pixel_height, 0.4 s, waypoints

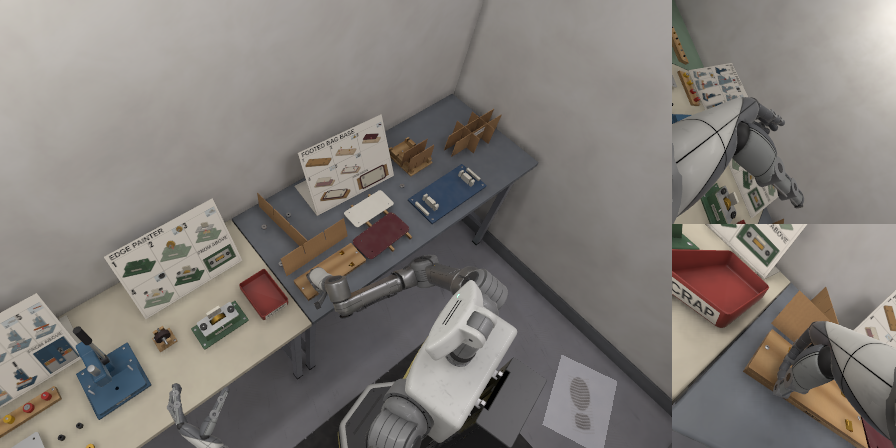R -1 1706 813, 3 99 10, -62 -6 78, 0, tips 19 46 122, 20 57 123, 7 47 73, -11 45 65. L -284 1248 305, 5 -17 98, 100 -2 -6, 104, tips 9 10 133, 25 -112 135, 7 -113 135, -11 -113 131. Base. Camera 1735, 4 84 54, 100 -4 0

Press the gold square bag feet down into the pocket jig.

R316286030t500504498i500495498m500500498r500501497 L199390488500500500500
